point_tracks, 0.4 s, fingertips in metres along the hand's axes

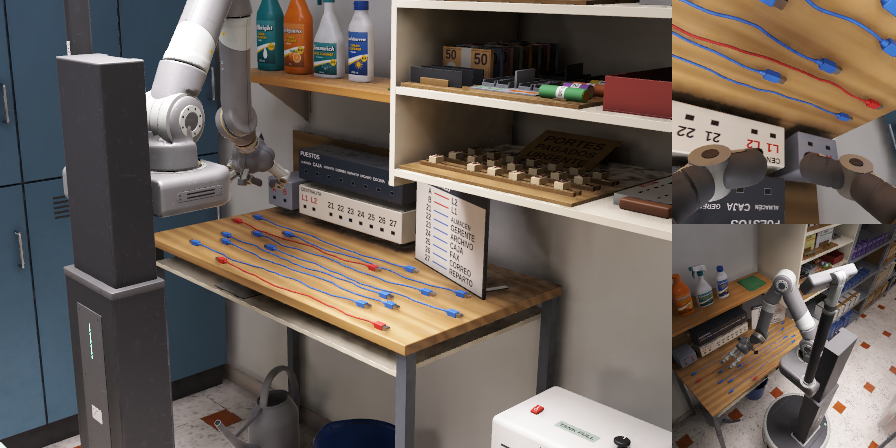R -191 -107 2442, 20 55 81, -94 -13 32, 22, tips 0 -24 158, 30 125 157, 0 21 160, -30 125 157. Camera 1544, 0 -96 -27
0: (253.1, 157.2, 2.345)
1: (272.2, 184.7, 2.435)
2: (258.4, 183.0, 2.449)
3 thumb: (0.000, -0.024, 0.158)
4 index: (0.030, 0.125, 0.157)
5 middle: (0.000, 0.021, 0.160)
6 ring: (-0.030, 0.125, 0.157)

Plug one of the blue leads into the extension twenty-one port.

0: (265.0, 177.5, 2.361)
1: (274.3, 202.5, 2.463)
2: (259.3, 201.3, 2.463)
4 index: (0.030, 0.125, 0.156)
6 ring: (-0.030, 0.124, 0.157)
